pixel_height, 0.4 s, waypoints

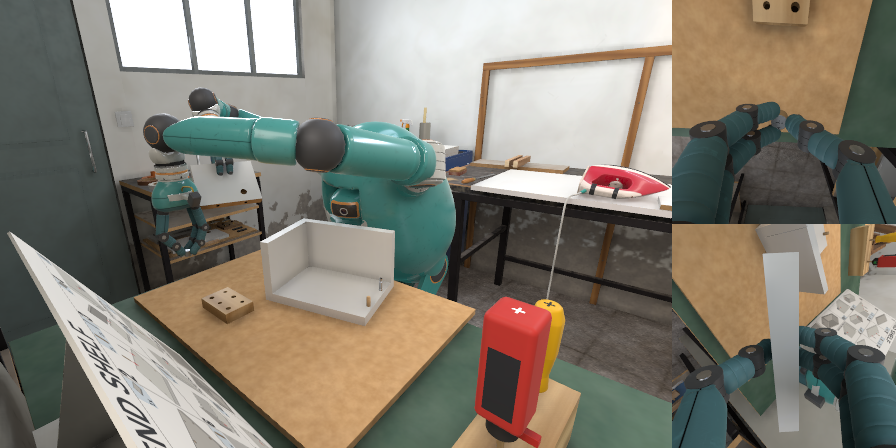R -274 149 844, 33 70 -63, 37 -71 -60, 12, tips 0 -14 145, 12 15 146, -12 15 147. L -325 277 689, 0 100 0, -67 0 -74, 3, tips 0 10 146, 12 -12 147, -12 -10 147. Base. Camera 391, -1 32 95, 100 3 0

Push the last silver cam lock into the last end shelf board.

R223172242500500500488t500524487i500480491m500478490 L182233146500500500497t500496498i500505499m500503499 B500500500
